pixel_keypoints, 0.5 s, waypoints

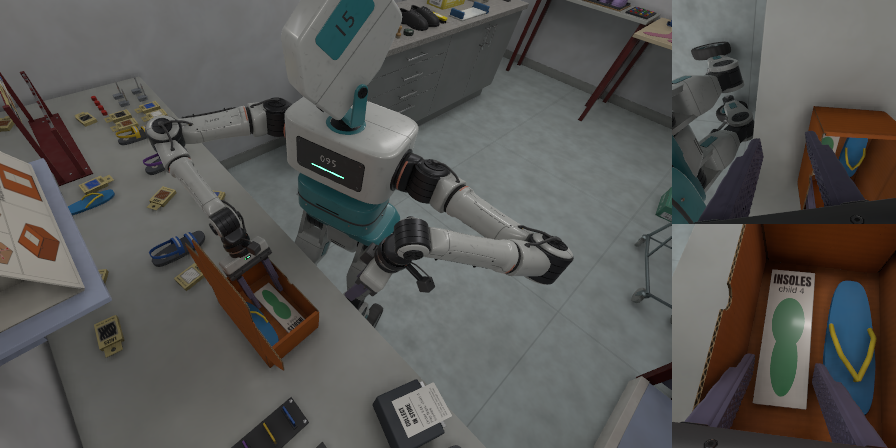R -198 205 977, 32 81 49, -72 54 -43, 67. L 51 149 815, -33 48 82, -53 62 -58, 50. Base. Camera 1730, 6 -65 -76

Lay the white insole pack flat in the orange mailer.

R407538464437574465415600468 L541563500 B500500500
